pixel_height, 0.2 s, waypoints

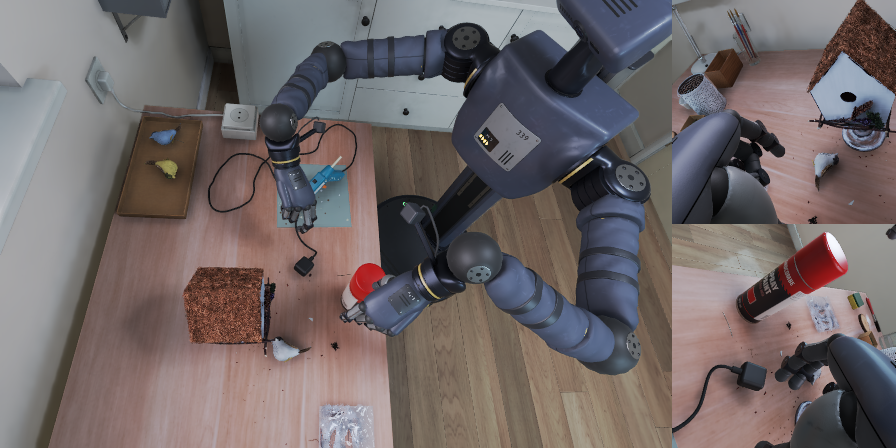R 1 751 372, -17 97 -16, 61 -2 -80, 57, tips 15 12 124, 24 82 126, 6 84 125, -10 40 66, -21 39 59. L 129 622 142, -20 96 18, 73 2 68, 47, tips 15 -4 124, 15 -88 125, 6 -44 75, -10 -40 66, -21 -39 60. Camera 908, 12 90 42, 99 -13 0

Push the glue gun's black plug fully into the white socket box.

R297225139500492501494t500502500i500499500m500498500r500500499l500500500 L351322265510494512498t500500500i500500500m500500499r500500501l499500500
